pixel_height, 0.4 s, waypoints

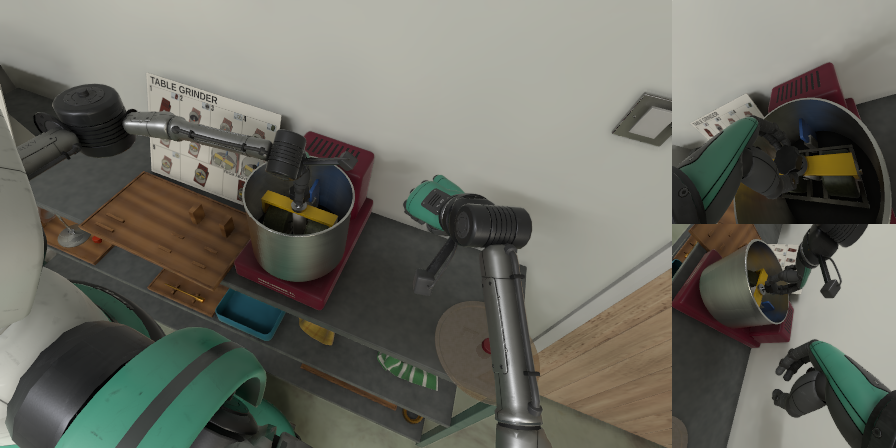R 208 473 391, 43 82 37, -66 1 75, 20, tips 15 30 124, 24 64 125, 6 64 125, -10 41 66, -21 39 59. L -35 565 537, 1 100 2, 4 2 -100, 39, tips 15 -19 124, 24 -73 125, 6 -74 125, -10 -43 56, -22 -42 51. Base. Camera 833, 6 78 62, 100 -8 0

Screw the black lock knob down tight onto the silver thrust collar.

R432221360500498501501t500500500i501500500r500500500l500500499 L299193257500500500486t501487497i499507499m500507499r500501500l500500500 B500500500
